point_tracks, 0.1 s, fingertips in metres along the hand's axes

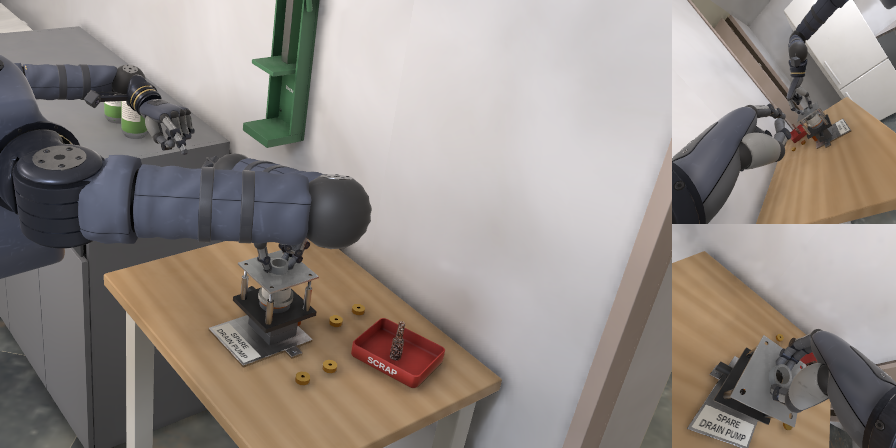R -103 67 1471, -9 88 47, 80 -22 56, 26, tips 15 27 124, 24 68 125, 6 68 125, -10 43 56, -22 42 51. L -321 -134 1674, 34 94 1, -59 21 78, 0, tips 32 -78 95, 29 -109 121, 6 -40 64, -10 -38 59, -22 -37 55. Camera 958, 12 -86 -50
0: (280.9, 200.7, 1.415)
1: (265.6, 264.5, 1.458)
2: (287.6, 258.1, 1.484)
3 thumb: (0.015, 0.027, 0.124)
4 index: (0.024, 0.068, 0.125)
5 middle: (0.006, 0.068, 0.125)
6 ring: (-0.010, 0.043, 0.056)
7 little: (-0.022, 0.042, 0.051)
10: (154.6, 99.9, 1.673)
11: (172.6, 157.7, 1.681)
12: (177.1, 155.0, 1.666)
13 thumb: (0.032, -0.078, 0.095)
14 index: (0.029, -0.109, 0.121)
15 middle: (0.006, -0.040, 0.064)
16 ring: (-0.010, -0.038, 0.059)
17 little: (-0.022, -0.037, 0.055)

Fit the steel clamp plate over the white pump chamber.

0: (280.4, 201.5, 1.416)
1: (268.9, 264.1, 1.465)
2: (283.8, 259.8, 1.482)
3 thumb: (0.017, 0.049, 0.117)
4 index: (0.022, 0.058, 0.122)
5 middle: (0.006, 0.056, 0.121)
10: (154.4, 99.9, 1.673)
11: (172.4, 157.6, 1.681)
12: (176.9, 155.0, 1.666)
13 thumb: (0.033, -0.079, 0.094)
14 index: (0.029, -0.110, 0.122)
17 little: (-0.021, -0.037, 0.055)
